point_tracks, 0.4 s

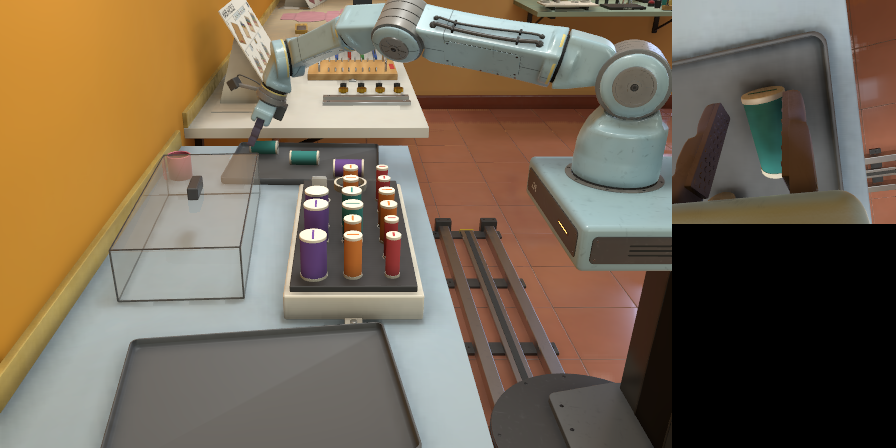R -187 -208 1529, -42 81 41, 5 -43 90, 40. Base. Camera 514, 0 -90 -43
0: (273.9, 87.1, 1.480)
1: (252.2, 137.4, 1.502)
2: (256.4, 129.5, 1.556)
base: (0.000, 0.000, 0.000)

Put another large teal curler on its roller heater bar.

0: (274.2, 94.7, 1.489)
1: (252.7, 144.5, 1.511)
2: (256.8, 136.4, 1.565)
